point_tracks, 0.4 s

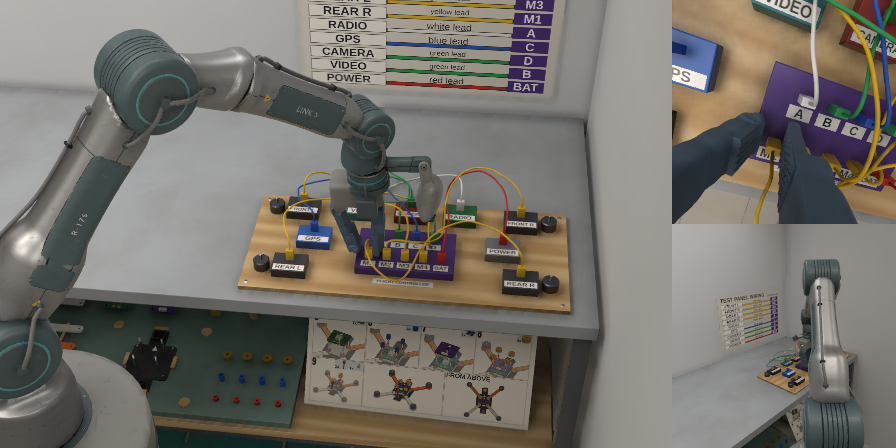R 62 34 1709, 9 73 68, 99 0 -13, 20. Base. Camera 1964, -3 -76 -65
0: (367.5, 189.4, 1.628)
1: (360.4, 243.7, 1.712)
2: (384.3, 243.8, 1.707)
base: (0.000, 0.000, 0.000)

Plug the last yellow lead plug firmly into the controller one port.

0: (367.8, 167.2, 1.595)
1: (360.5, 223.7, 1.679)
2: (384.8, 223.7, 1.674)
